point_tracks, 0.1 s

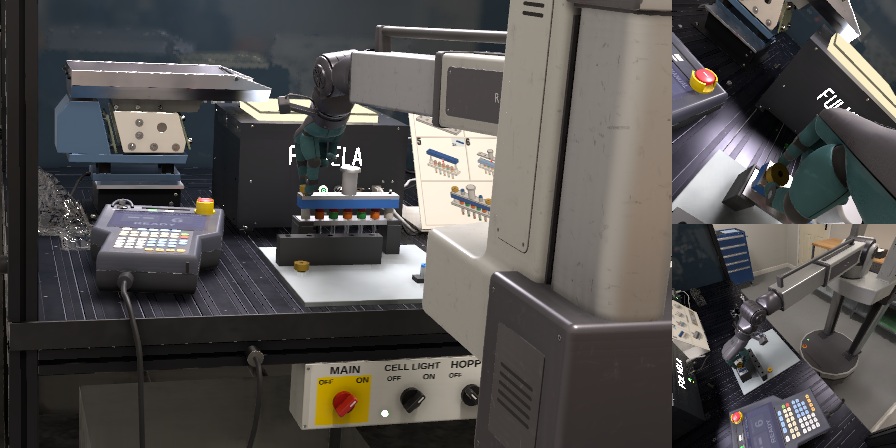R -48 -66 1888, -5 97 23, -28 -24 93, 6, tips 16 30 122, 15 67 123, 6 35 82, -9 30 76, -17 31 65. Base. Camera 509, 6 -97 -23
0: (309.6, 113.0, 1.860)
1: (308.2, 185.3, 1.876)
2: (304.3, 182.2, 1.900)
3: (0.016, 0.030, 0.122)
4: (0.015, 0.067, 0.123)
5: (0.006, 0.035, 0.082)
6: (-0.009, 0.030, 0.076)
7: (-0.017, 0.031, 0.065)
base: (0.000, 0.000, 0.000)

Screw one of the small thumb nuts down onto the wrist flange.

0: (309.5, 112.9, 1.860)
1: (308.5, 185.5, 1.874)
2: (303.9, 181.8, 1.902)
3: (0.012, 0.027, 0.122)
4: (0.018, 0.070, 0.123)
5: (0.007, 0.034, 0.082)
